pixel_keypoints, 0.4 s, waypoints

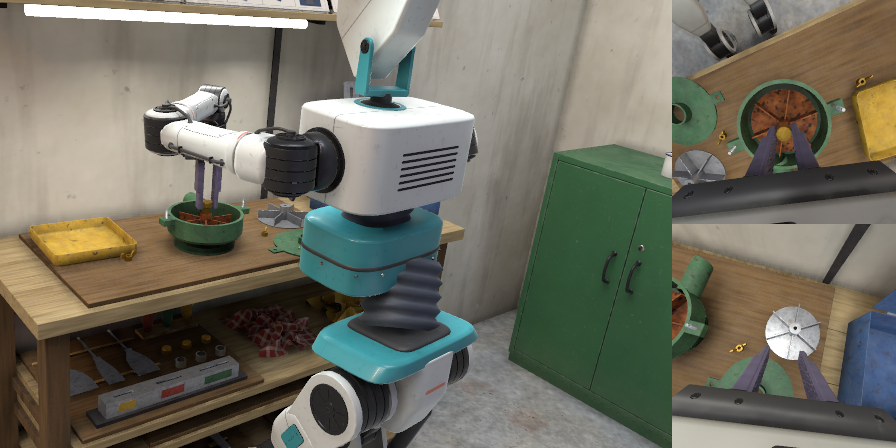R -96 -82 1926, -41 73 55, 67 -17 72, 53. L -316 -51 1748, -12 93 35, -89 6 -46, 26. Base. Camera 708, 12 -93 -34

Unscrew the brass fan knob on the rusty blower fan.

R473395519448446523466442518 L374398500367468504375468497 B500500500
